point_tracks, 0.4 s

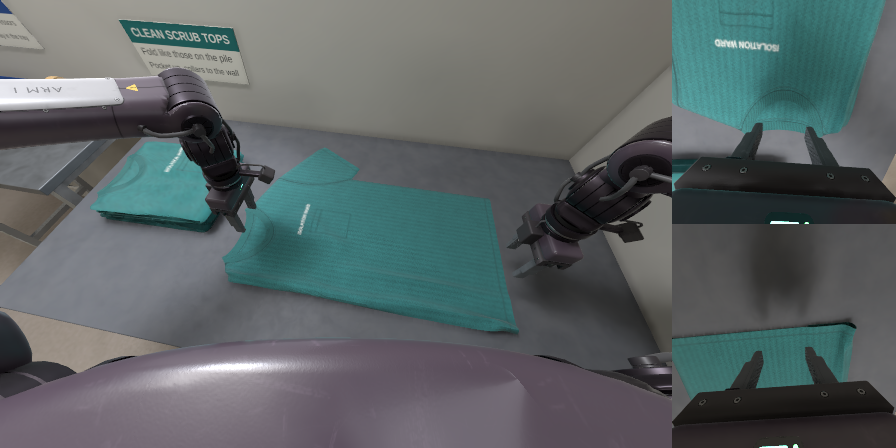R 391 74 520, 0 56 83, -19 81 -55, 60. L -218 -20 580, -1 56 83, -18 81 -55, 60. Base. Head 0 57. Camera 567, 0 -54 -84
0: (558.7, 227.0, 0.421)
1: (511.9, 241.7, 0.542)
2: (520.3, 274.6, 0.498)
10: (226.5, 179.4, 0.481)
11: (238.0, 228.5, 0.558)
12: (250.9, 202.1, 0.602)
base: (0.000, 0.000, 0.000)
head: (-0.002, 0.999)

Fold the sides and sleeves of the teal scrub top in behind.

0: (548.5, 208.7, 0.451)
1: (506.1, 225.6, 0.573)
2: (513.2, 255.5, 0.530)
10: (237.8, 165.8, 0.513)
11: (247.6, 213.6, 0.591)
12: (259.3, 189.4, 0.635)
